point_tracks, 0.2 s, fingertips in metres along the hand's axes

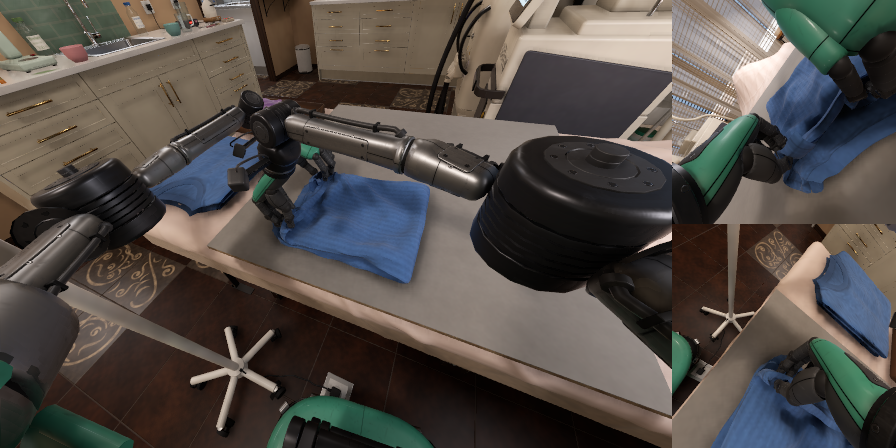R -107 -3 496, 37 70 61, -84 -2 53, 3, tips 16 40 124, 22 57 126, 4 59 125, -12 54 122, -27 55 109. L -39 -129 597, 38 52 76, -85 -13 51, 3, tips 15 -41 122, 20 -58 124, 4 -59 125, -12 -55 122, -28 -56 109. Base. Head 15 35. Camera 1186, -6 -66 -75
0: (255.1, 176.8, 0.422)
1: (290.6, 221.9, 0.489)
2: (282.9, 221.7, 0.502)
3 thumb: (0.016, 0.040, 0.124)
4 index: (0.022, 0.057, 0.126)
5 middle: (0.004, 0.059, 0.125)
6 ring: (-0.012, 0.054, 0.122)
7 little: (-0.027, 0.055, 0.109)
10: (297.6, 138.2, 0.505)
11: (317.1, 174.6, 0.602)
12: (324.0, 174.7, 0.591)
13 thumb: (0.015, -0.041, 0.122)
14 index: (0.020, -0.058, 0.124)
15 middle: (0.004, -0.059, 0.125)
16 ring: (-0.012, -0.055, 0.122)
17 little: (-0.028, -0.056, 0.109)
base: (0.000, 0.000, 0.000)
head: (0.263, 0.611)

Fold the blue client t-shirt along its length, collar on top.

0: (255.1, 176.5, 0.421)
1: (289.6, 221.7, 0.490)
2: (282.7, 221.4, 0.501)
3 thumb: (0.015, 0.039, 0.124)
4 index: (0.021, 0.056, 0.125)
5 middle: (0.004, 0.059, 0.126)
6 ring: (-0.012, 0.058, 0.122)
7 little: (-0.027, 0.060, 0.109)
10: (297.5, 138.1, 0.505)
11: (316.6, 174.7, 0.602)
12: (322.8, 174.9, 0.592)
13 thumb: (0.016, -0.046, 0.120)
14 index: (0.021, -0.053, 0.123)
15 middle: (0.004, -0.057, 0.124)
16 ring: (-0.012, -0.054, 0.122)
17 little: (-0.028, -0.057, 0.109)
